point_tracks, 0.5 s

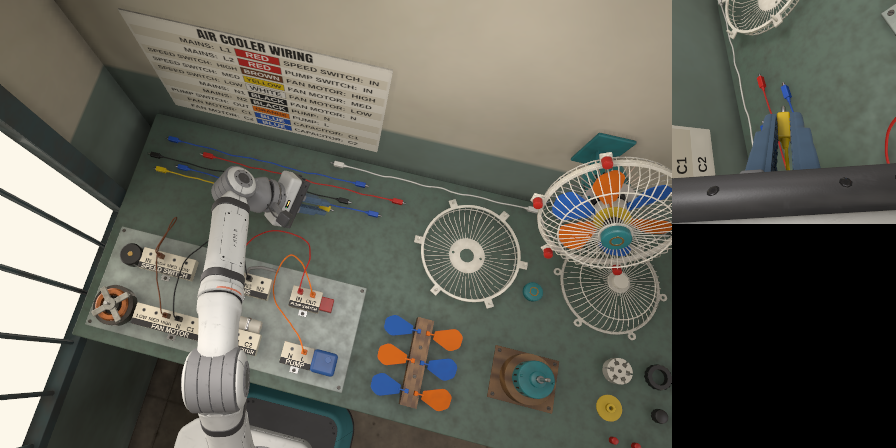R -32 -38 1162, 75 14 64, -42 86 30, 11. Base. Camera 1255, 0 -27 -96
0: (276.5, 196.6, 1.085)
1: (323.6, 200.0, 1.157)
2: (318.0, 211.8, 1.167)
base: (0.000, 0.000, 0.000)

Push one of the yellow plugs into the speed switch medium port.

0: (234.1, 220.3, 1.056)
1: (280.0, 216.9, 1.141)
2: (275.4, 223.1, 1.151)
